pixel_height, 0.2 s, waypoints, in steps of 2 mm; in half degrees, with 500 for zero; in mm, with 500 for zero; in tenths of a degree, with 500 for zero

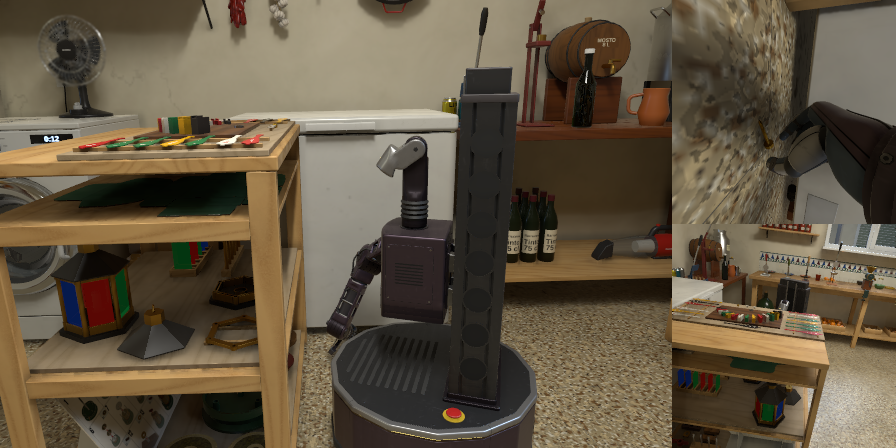R 56 918 1642, 65 70 30, -41 0 91, 17, tips 13 18 105, 13 59 105, 6 36 62, -8 34 56, -18 33 50. Base. Camera 944, -1 27 96, 100 2 0

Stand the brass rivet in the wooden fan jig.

R355342012500500500496t500506499i500495499m500500499r500500499l499500500 B501500500
